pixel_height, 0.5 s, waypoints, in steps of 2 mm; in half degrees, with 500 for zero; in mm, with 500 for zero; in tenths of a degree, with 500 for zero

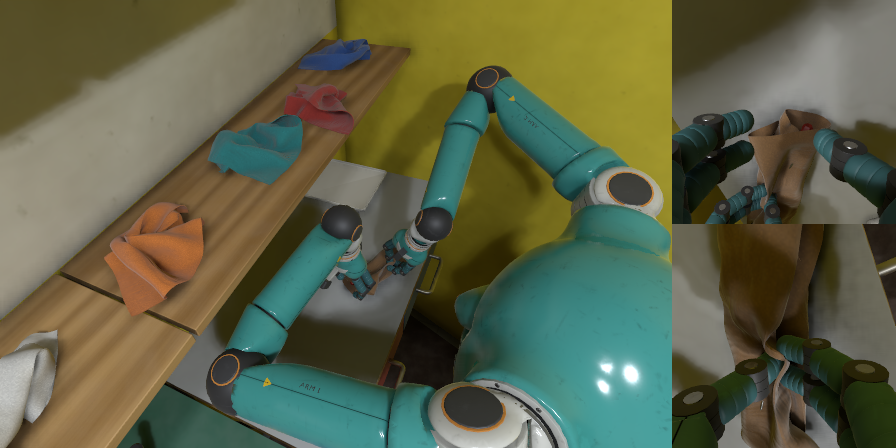R 85 800 638, -29 91 31, 60 42 -67, 0, tips 0 -8 147, 12 3 148, -12 3 148. L -24 738 539, 2 98 18, -74 -11 66, 40, tips 0 29 146, 12 -28 147, -12 -28 146. Base. Camera 1659, -5 71 70, 100 7 0

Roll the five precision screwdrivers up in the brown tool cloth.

R391258435500500500501t500511495i500492497m500491496 L349281460t500500499i500500500m500500500 B500500500
